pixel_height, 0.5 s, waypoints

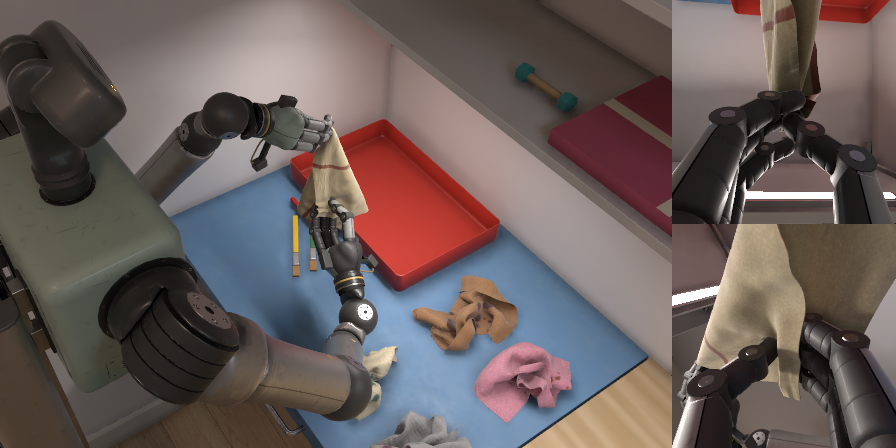R -7 1126 1109, -25 -41 88, -62 77 18, 0, tips 0 -12 145, 23 4 147, 0 5 148, -23 4 147. L -22 932 1126, 67 54 50, -58 -3 81, 0, tips 0 8 144, 23 6 143, 0 -8 149, -23 4 144. Base. Camera 1349, 0 73 69, 100 -1 0

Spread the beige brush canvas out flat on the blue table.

R329207224t500515494i500490496m500489496r500491497 L321128418t500487493i500499500m500515494r500500500 B500500500
